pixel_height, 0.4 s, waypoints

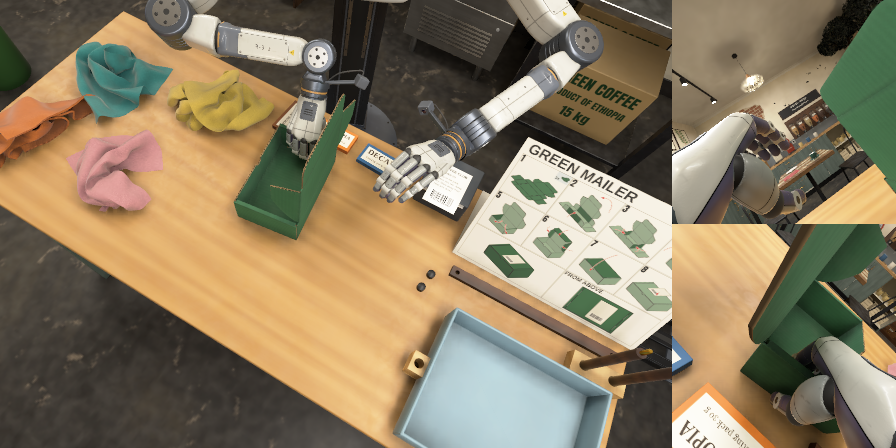R 7 864 606, 4 100 -5, -27 -3 -96, 4, tips 16 39 124, 21 58 125, 4 57 124, -12 56 121, -27 55 109. L 144 685 400, -65 53 -55, 41 85 34, 52, tips 15 -13 125, 21 -80 126, 4 -80 125, -12 -81 122, -27 -83 109. Base. Camera 884, 6 90 43, 100 -7 0

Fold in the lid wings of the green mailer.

R313150020500502500514t499490500i500509500m500509500r500507500l500510500 L385189200500500500499t500500500i500500500m500500501r500501500l500501500 B500500500
